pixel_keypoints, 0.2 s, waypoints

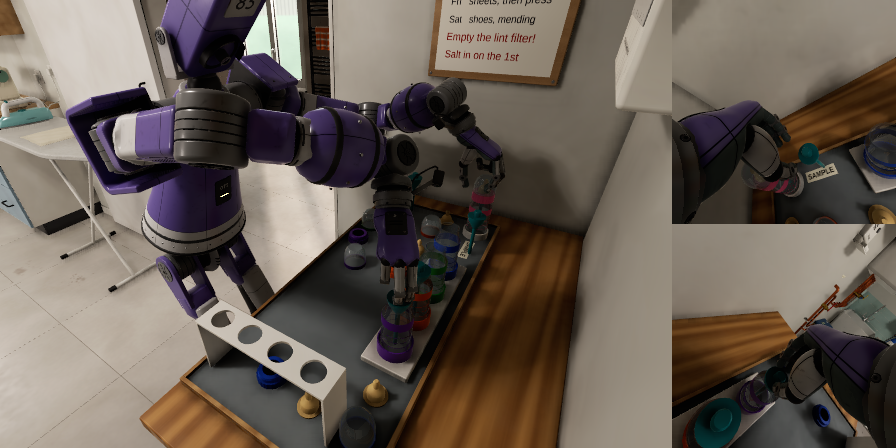R 111 110 612, 3 86 50, -4 51 -86, 23, tips 15 29 123, 24 67 125, 6 67 125, -10 42 58. L 346 -97 877, 2 85 53, -91 -21 36, 34, tips 15 -22 124, 24 -71 125, 6 -71 125, -10 -40 67. Base. Camera 1477, -2 -85 -53

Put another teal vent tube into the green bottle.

R564487458557569467562596457t500496501i500501500m500501500r500499506 L651392501632459499652464501t500499500i500502500m500501500r500500499 B500500500
